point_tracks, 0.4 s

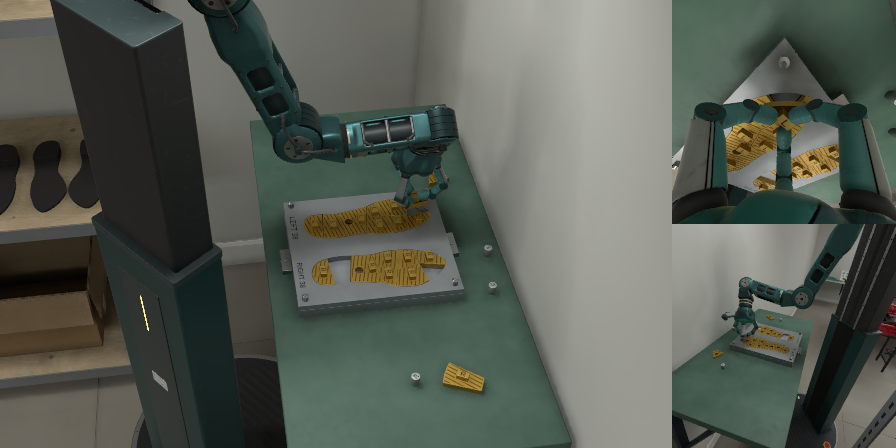R 161 -52 1878, 1 74 68, 44 61 -66, 16, tips 0 -17 135, 13 8 136, -15 8 136. Base. Camera 1339, 0 -71 -70
0: (415.9, 152.3, 1.797)
1: (408.5, 192.8, 1.890)
2: (417.2, 203.1, 1.866)
3: (0.000, -0.017, 0.135)
4: (0.013, 0.008, 0.136)
5: (-0.015, 0.008, 0.136)
base: (0.000, 0.000, 0.000)

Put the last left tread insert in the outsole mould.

0: (416.4, 153.5, 1.799)
1: (410.6, 195.9, 1.887)
2: (415.8, 202.0, 1.873)
3: (0.000, 0.001, 0.122)
4: (-0.012, -0.004, 0.111)
5: (0.012, -0.005, 0.110)
base: (0.000, 0.000, 0.001)
